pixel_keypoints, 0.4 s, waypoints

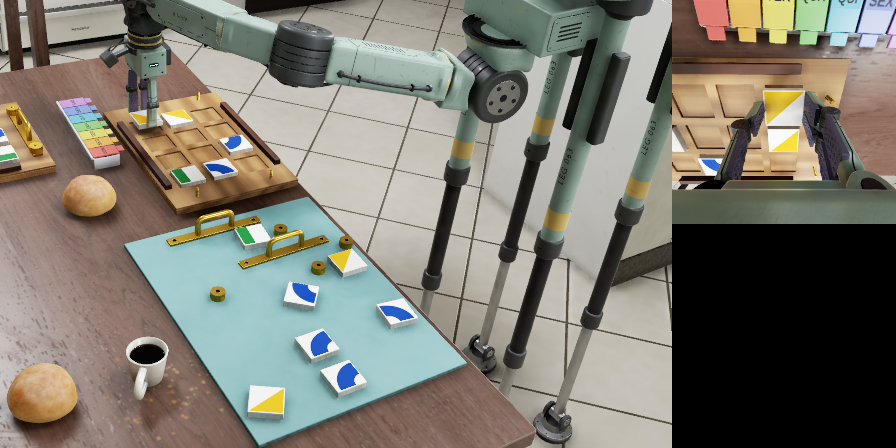R -374 -222 1824, -11 80 59, -52 -55 65, 49. Base. Camera 986, 11 -80 -59

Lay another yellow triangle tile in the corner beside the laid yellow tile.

R310253502316347503304324501 B500500500
